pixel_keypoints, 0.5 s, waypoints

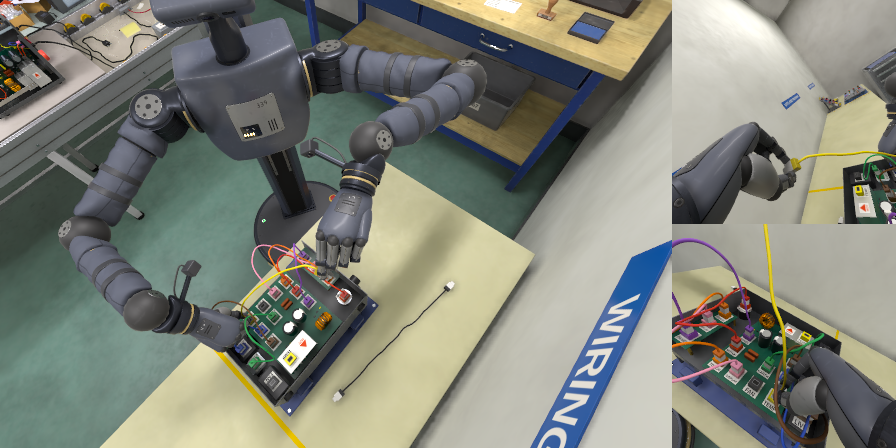R -216 224 734, 19 14 97, 85 48 -24, 0, tips 16 40 125, 17 51 125, 6 45 63, -10 43 56, -22 42 51. L -16 75 516, -15 88 46, 28 -40 87, 4, tips 15 -33 124, 16 -58 125, 7 -45 62, -10 -43 56, -22 -42 51. Base. Camera 862, -8 -43 -90

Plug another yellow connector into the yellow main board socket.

R381653496405634497411641497t500515495i502488495m500499500r500499500l500500500 L501473498491564495487573503t501488496i502511496m500500500r500500500l500500500 B500500500
